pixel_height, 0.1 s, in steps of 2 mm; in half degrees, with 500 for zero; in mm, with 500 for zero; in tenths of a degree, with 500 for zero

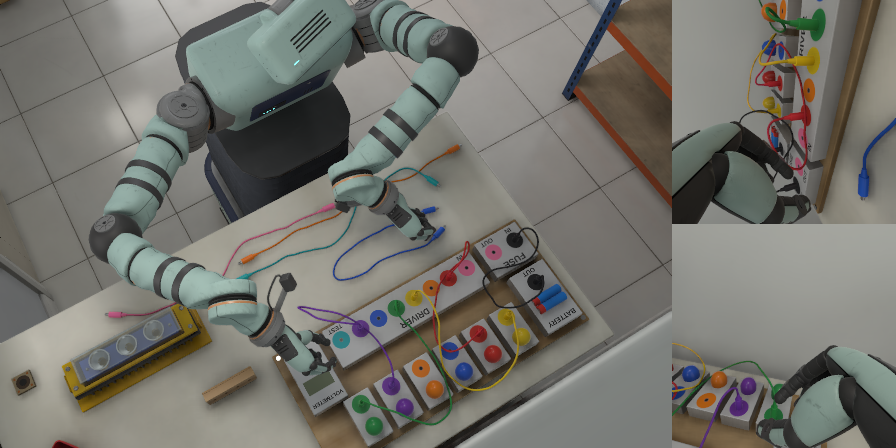R -27 1158 254, 59 78 22, 34 0 -94, 10, tips 13 23 105, 13 55 105, 6 36 63. L 160 1232 524, 58 73 35, -52 0 86, 11, tips 13 -23 104, 13 -56 105, 5 -37 63. Base. Camera 2180, -1 92 39, 100 1 0

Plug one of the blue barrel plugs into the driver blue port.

R327351511500500500501t500500500i500500500m500500500 L434220469501483494500t500500500i500500500m500500500 B500500500
